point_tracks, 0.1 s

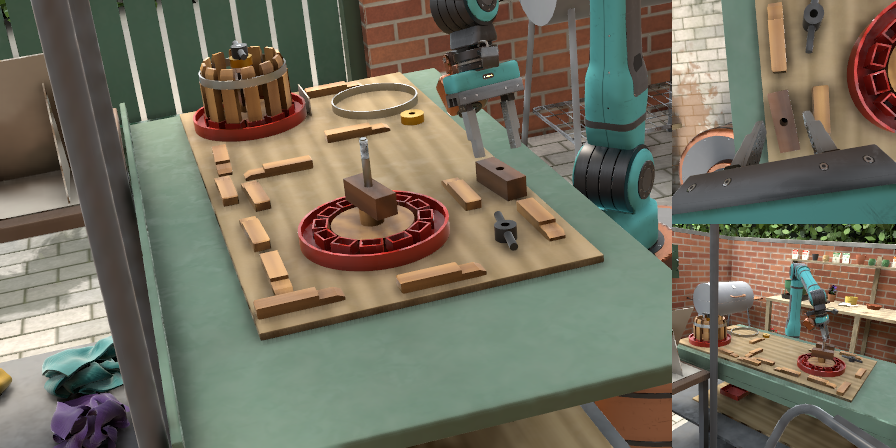R 249 -122 1681, 24 97 10, -92 25 -29, 53. Base. Camera 711, -12 -90 -42
0: (478.3, 68.1, 1.669)
1: (516.0, 138.7, 1.691)
2: (475.0, 149.6, 1.670)
base: (0.000, 0.000, 0.000)

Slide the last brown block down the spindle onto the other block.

0: (480.5, 75.0, 1.674)
1: (518.3, 145.0, 1.696)
2: (477.4, 156.2, 1.675)
